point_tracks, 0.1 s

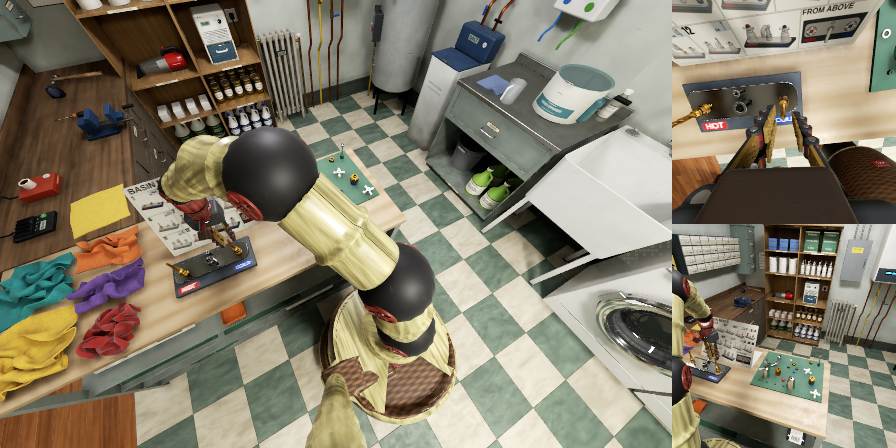R -385 50 785, -1 50 86, 92 -33 20, 26. Base. Camera 860, 1 -50 -87
0: (208.9, 219.5, 0.682)
1: (218.5, 239.5, 0.781)
2: (232.0, 235.0, 0.790)
base: (0.000, 0.000, 0.000)

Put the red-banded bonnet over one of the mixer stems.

0: (201.6, 207.0, 0.634)
1: (213.1, 230.7, 0.732)
2: (227.0, 224.6, 0.744)
